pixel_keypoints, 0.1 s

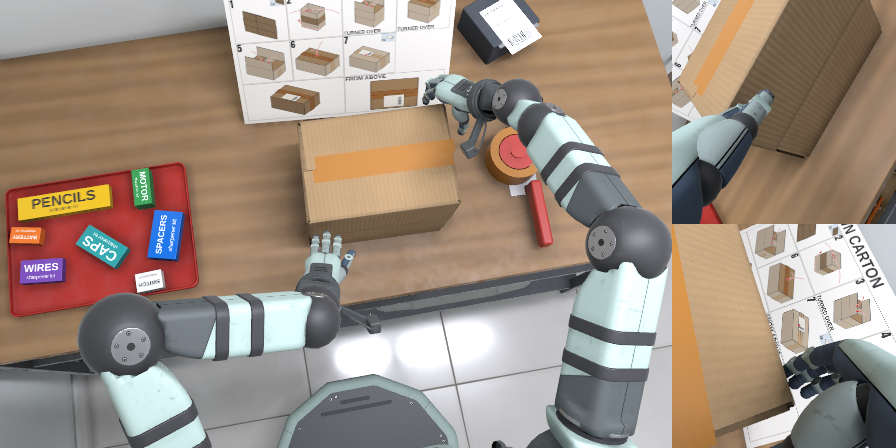R 193 -195 1123, 0 26 97, -67 -72 19, 70, tips 12 -2 104, 18 80 106, 4 80 105, -10 81 102. L -13 105 1049, -3 43 90, -7 90 -43, 25, tips 46 -87 63, 23 -121 81, 4 -129 86, -14 -120 84. Base. Camera 1222, 1 -26 -97

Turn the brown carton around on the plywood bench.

R615298509620369509587320508t500501500i500500500m500500500r500500500 L491548514489605514491572512t500500500i500500500m500500500r500498497 B500500500
